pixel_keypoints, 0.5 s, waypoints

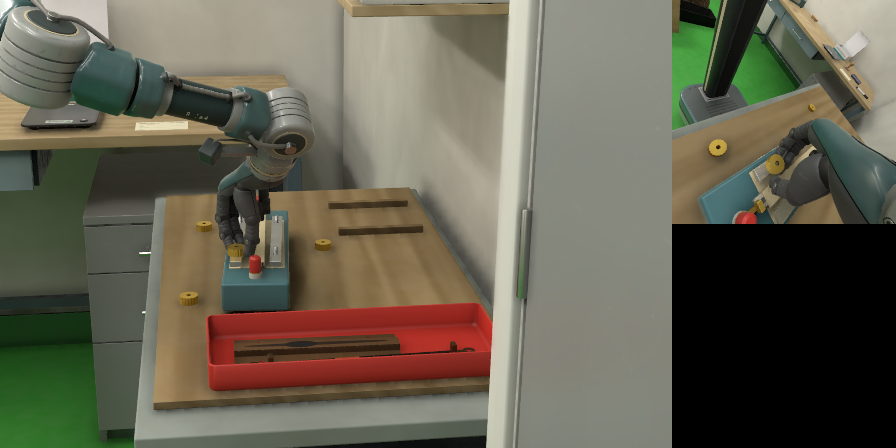R -133 28 1591, 1 94 33, -55 -27 79, 25, tips 15 27 124, 24 68 125, 6 66 125, -10 40 66, -21 39 59. Base. Camera 623, 0 -95 -32

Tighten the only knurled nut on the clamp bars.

R405408500420530510394529489t500507500i500502500m500496500r500500500l500500500 B500500501
